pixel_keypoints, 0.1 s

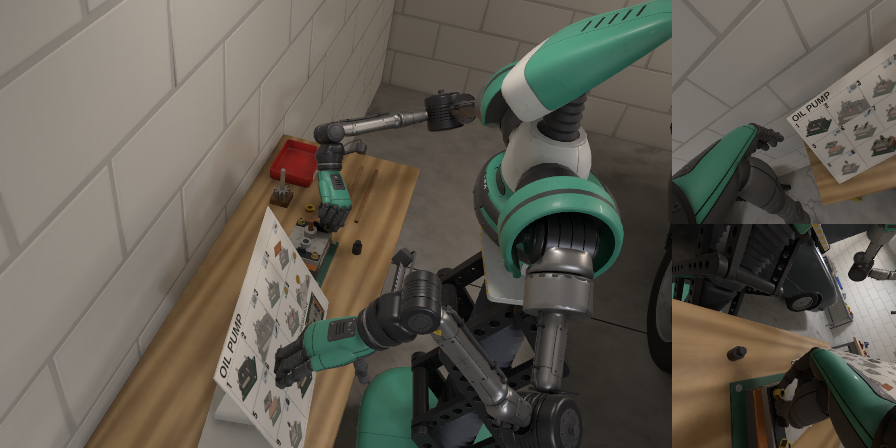R -21 5 1559, -36 79 50, 51 61 -60, 3, tips 11 34 124, 16 60 124, 7 44 65, -10 41 58, -22 41 53. L -17 216 943, -11 74 67, 99 14 0, 96, tips 15 12 123, 21 -106 124, 4 -106 125, -13 -107 122, -28 -104 102. Base. Camera 1132, 11 -74 -67

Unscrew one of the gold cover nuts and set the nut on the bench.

R510448492490498499490504501t502502500i500499500m500500499r500500500l501500499 L497640500 B500500500
